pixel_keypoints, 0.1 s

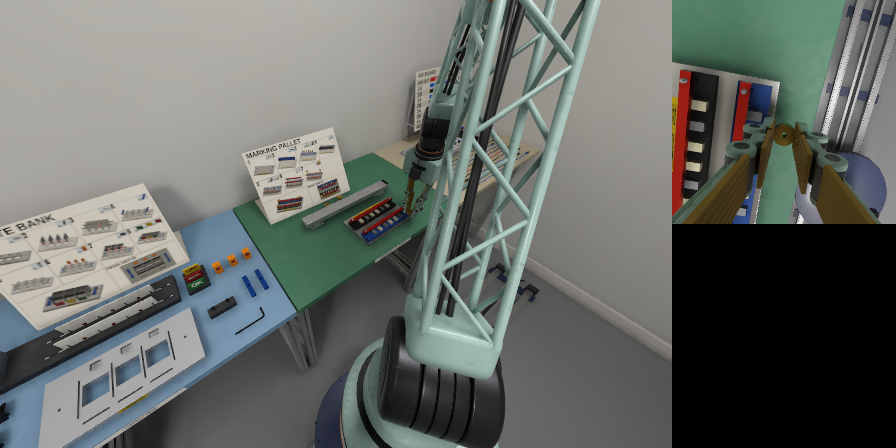R 298 -59 926, 0 70 72, 66 54 -53, 23. Camera 717, 0 -70 -71

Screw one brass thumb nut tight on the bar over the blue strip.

R575426534565460527571467535
